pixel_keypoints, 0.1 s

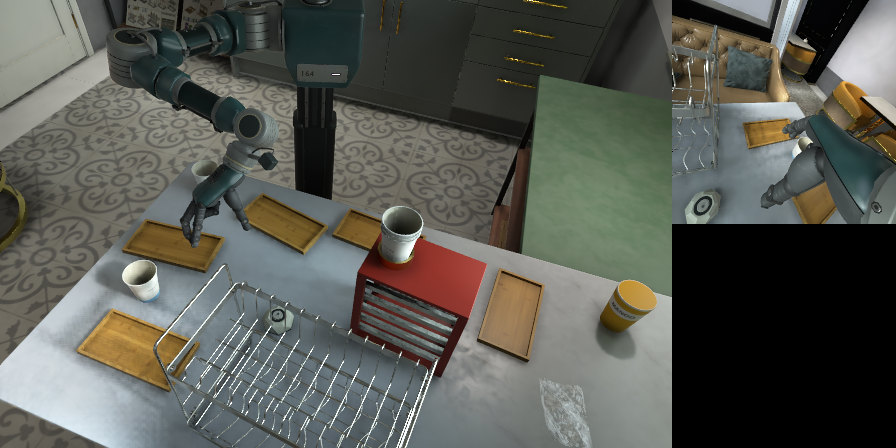R -235 17 934, 1 86 52, -87 26 -41, 95, tips 15 -8 124, 24 102 126, 6 102 125, -10 40 66, -22 39 60. Base. Camera 947, 5 -69 -73

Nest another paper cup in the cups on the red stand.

R352441523388511516331527523t500500500i500500500m500500500r500500500l500500500
